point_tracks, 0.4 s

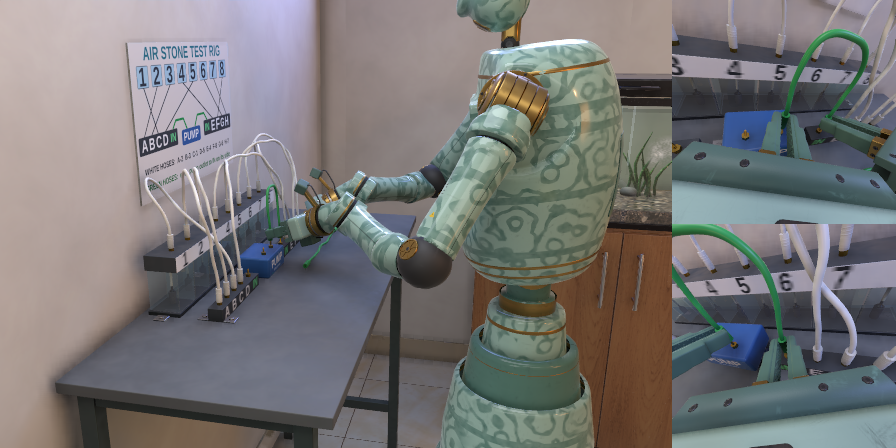R -127 13 1531, -89 46 2, -12 -27 95, 10. L -141 20 1438, -78 20 59, 55 -24 80, 10. Base. Camera 1304, 0 -96 -28
0: (326.7, 205.7, 1.529)
1: (282.9, 230.4, 1.516)
2: (282.4, 226.8, 1.545)
10: (313.1, 221.3, 1.367)
11: (276.9, 230.2, 1.450)
12: (268.7, 233.4, 1.426)
base: (0.000, 0.000, 0.000)

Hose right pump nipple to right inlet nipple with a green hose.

0: (327.0, 213.1, 1.534)
1: (283.3, 237.2, 1.526)
2: (282.9, 234.8, 1.545)
10: (313.5, 230.1, 1.372)
11: (276.1, 238.9, 1.451)
12: (270.6, 241.2, 1.435)
